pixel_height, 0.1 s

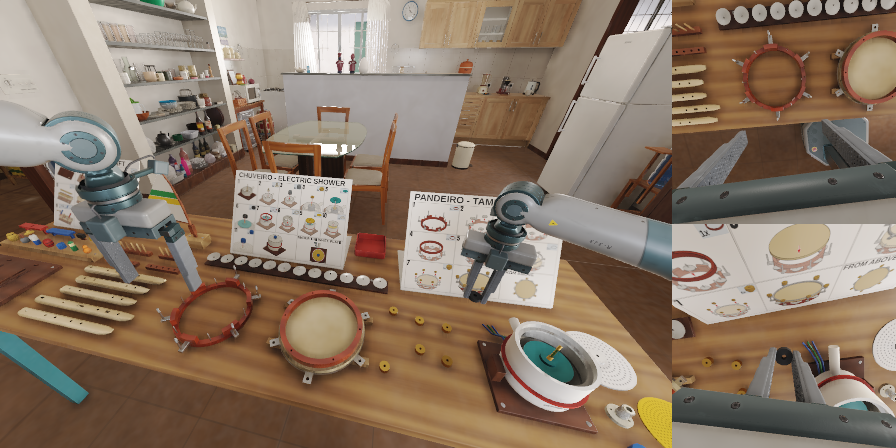R 349 481 406, 0 100 -1, 88 0 -48, 27. L -337 346 330, 0 100 0, 99 0 -15, 128. Base. Camera 582, 0 55 83, 100 0 0

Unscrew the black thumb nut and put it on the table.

R466306045501517500473 L160278236500500500500 B500500500
